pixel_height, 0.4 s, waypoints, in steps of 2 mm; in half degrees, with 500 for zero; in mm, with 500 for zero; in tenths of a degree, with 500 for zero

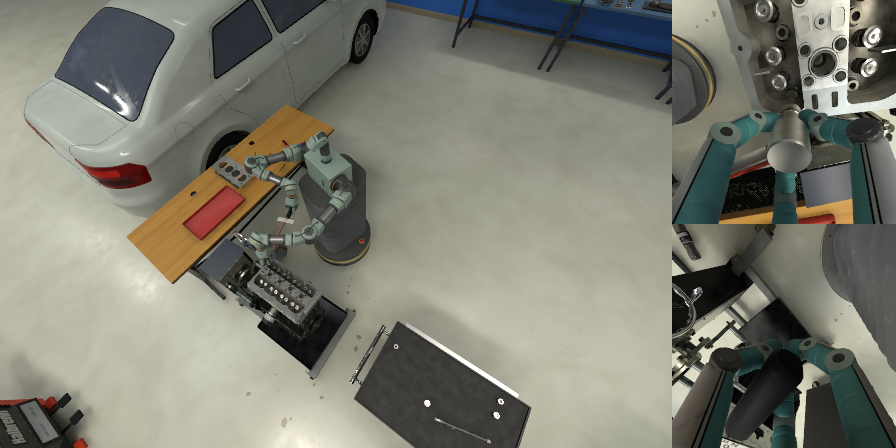R -439 1615 1039, -16 98 -15, 96 11 -26, 4, tips 0 -10 147, 9 5 146, -9 5 147. L -546 1547 651, -3 99 -10, -26 -10 -96, 15, tips 0 24 145, 12 -4 146, -9 -3 145. Base. Camera 2515, -7 87 49, 100 9 0

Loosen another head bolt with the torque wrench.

R292211446500500500496t500502498i500500501m500496498 L267259481499500500512t499465479i471523472m527524473 B500500500
